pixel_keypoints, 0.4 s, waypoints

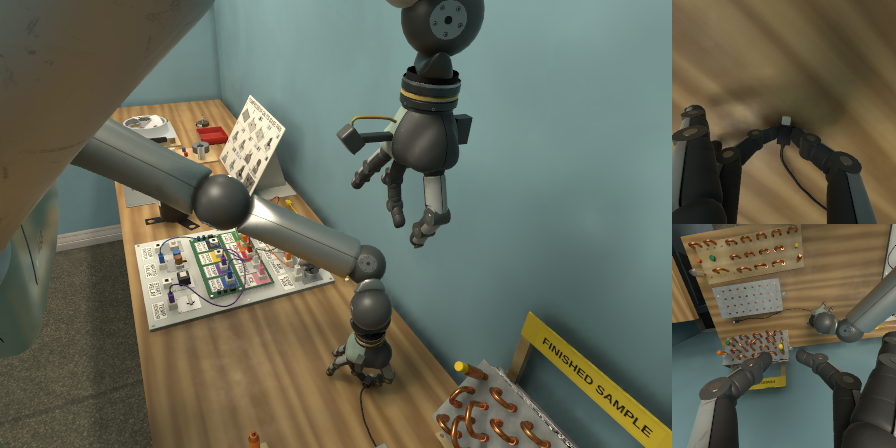R 89 0 547, -5 85 53, -38 -50 78, 27, tips 0 -23 145, 23 103 129, 0 21 147, -23 103 129. L 69 330 963, 3 76 65, 89 28 -37, 12, tips 0 16 145, 23 -91 139, 0 -13 146, -23 -81 143. Base. Camera 807, 5 -85 -53

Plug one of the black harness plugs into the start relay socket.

R586358500582516496561484503t500500500i500500500m500500500r500500500 L534676506540731502532722502t500495498i500500500m500508497r500500500 B500500500
